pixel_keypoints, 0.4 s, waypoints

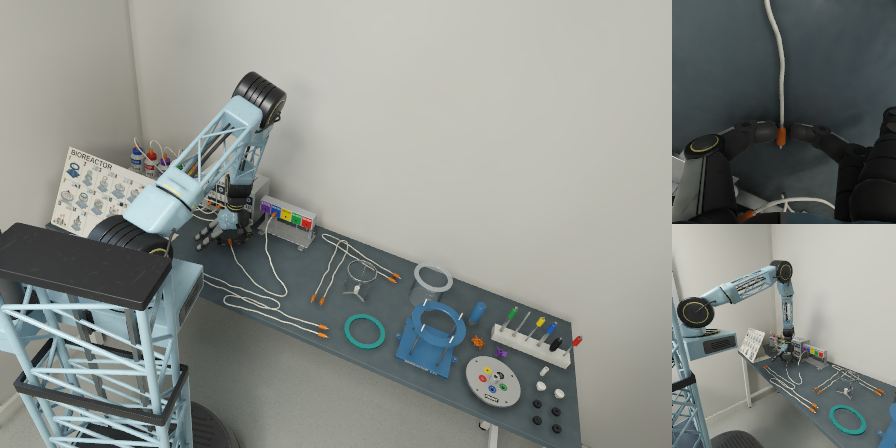R -414 76 1720, -24 77 59, -90 5 -43, 15, tips 0 -20 158, 30 125 157, 0 18 160, -30 123 159. Base. Camera 2015, 17 -76 -62

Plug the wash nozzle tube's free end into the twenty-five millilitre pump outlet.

R397496504397531503391531506t500505500i500500500m500495500r500502498
